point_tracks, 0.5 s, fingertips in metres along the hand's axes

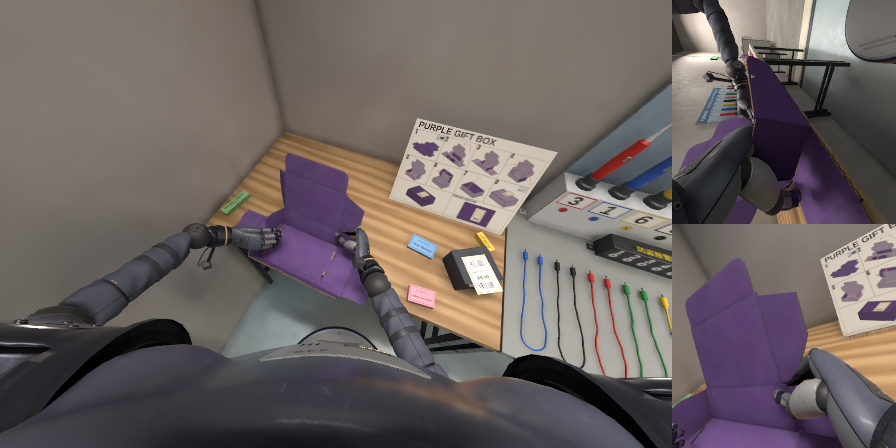R 9 34 755, -76 -21 62, 47 -84 29, 0, tips 18 44 123, 18 57 127, 4 51 125, -12 51 121, -27 48 109. L -238 39 787, 33 -24 91, -90 -36 23, 52, tips 15 -13 124, 21 -80 125, 4 -81 125, -13 -81 122, -27 -83 110. Base. Head 5 59. Camera 723, 0 -52 -86
0: (367.7, 242.4, 0.680)
1: (336.2, 235.5, 0.752)
2: (338.9, 230.5, 0.758)
3 thumb: (0.018, 0.044, 0.123)
4 index: (0.018, 0.057, 0.127)
5 middle: (0.004, 0.051, 0.125)
6 ring: (-0.012, 0.051, 0.121)
7 little: (-0.027, 0.048, 0.109)
10: (243.4, 245.4, 0.677)
11: (258.9, 230.4, 0.796)
12: (276.0, 238.1, 0.779)
13 thumb: (0.015, -0.013, 0.124)
14 index: (0.021, -0.080, 0.125)
15 middle: (0.004, -0.081, 0.125)
16 ring: (-0.013, -0.081, 0.122)
17 little: (-0.027, -0.083, 0.110)
base: (0.000, 0.000, 0.000)
head: (0.087, 1.027)

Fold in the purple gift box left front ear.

0: (364.5, 249.3, 0.669)
1: (333.0, 241.7, 0.742)
2: (335.8, 236.6, 0.747)
3 thumb: (0.009, 0.056, 0.117)
4 index: (0.020, 0.039, 0.120)
5 middle: (0.004, 0.050, 0.124)
10: (246.7, 242.7, 0.686)
11: (262.3, 228.5, 0.803)
12: (277.6, 235.3, 0.789)
13 thumb: (0.015, -0.020, 0.124)
14 index: (0.021, -0.077, 0.125)
15 middle: (0.004, -0.079, 0.125)
16 ring: (-0.013, -0.075, 0.122)
17 little: (-0.027, -0.078, 0.110)
